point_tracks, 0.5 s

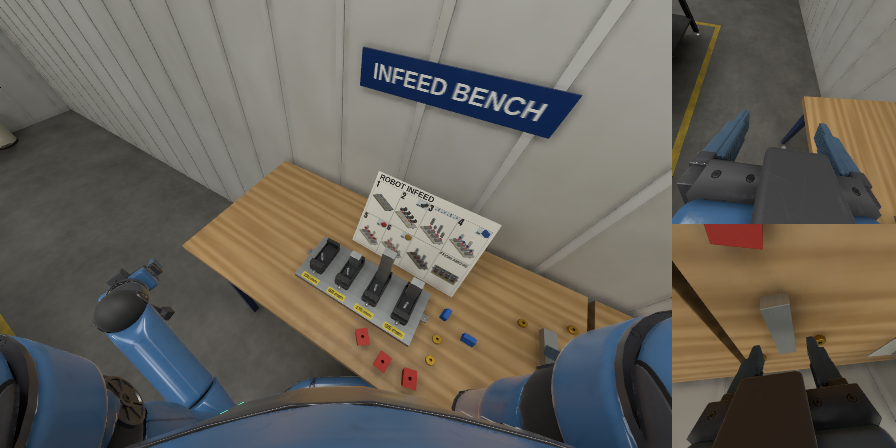R 642 377 693, 21 17 96, -91 -33 25, 62. L -517 137 632, -56 -9 82, 68 -61 40, 94. Base. Camera 851, 0 -61 -80
0: (597.4, 374.9, 0.578)
1: (579.1, 363.5, 0.683)
2: (546.1, 349.9, 0.704)
10: (128.4, 291.1, 0.534)
11: (155.9, 261.4, 0.655)
12: (111.1, 292.3, 0.609)
base: (0.000, 0.000, 0.000)

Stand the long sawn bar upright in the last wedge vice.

0: (594.2, 373.8, 0.587)
1: (576.8, 362.8, 0.692)
2: (544.2, 349.4, 0.713)
10: (128.4, 291.2, 0.534)
11: (156.0, 261.4, 0.655)
12: (111.1, 292.3, 0.609)
